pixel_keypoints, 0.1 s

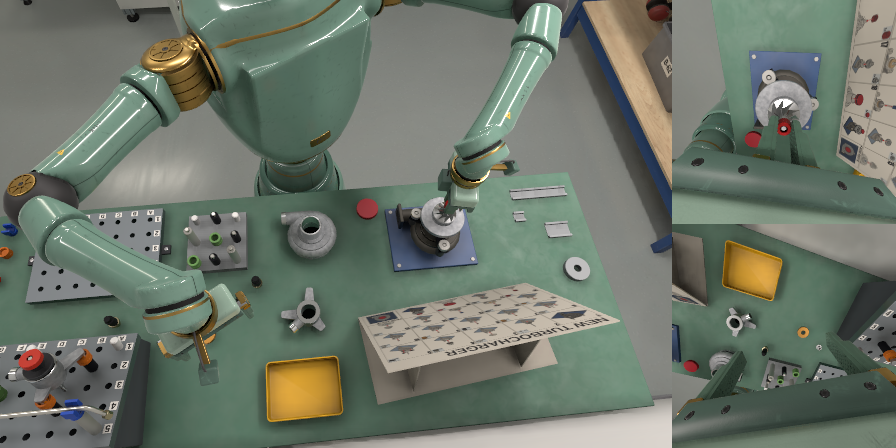R -199 180 717, -1 42 91, -82 52 -25, 110. L 247 -44 933, -2 41 91, -10 91 -41, 17. Base. Camera 1014, 1 -42 -91

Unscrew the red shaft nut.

R360636500 L628426499612477502612460497 B500500500
